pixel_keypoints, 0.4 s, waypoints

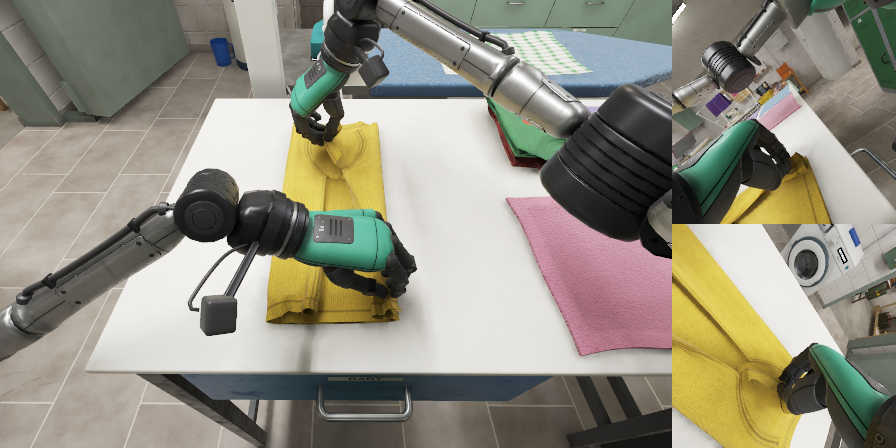R -15 -152 563, 22 44 87, -96 25 12, 0, tips 14 46 120, 17 59 125, 3 55 123, -12 53 122, -28 55 109. L 58 81 388, 40 59 70, -92 25 31, 0, tips 15 -45 121, 16 -59 125, 4 -56 124, -12 -52 122, -28 -54 109. Base. Head 0 42. Camera 1281, 0 -64 -76

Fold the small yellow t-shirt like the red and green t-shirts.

R466296515492373513481379513t505525485i503479491m501493497r500500500l500500500 L505519507537603504552598504t505472484i504522491m501509496r500500500l500500500 B500500500
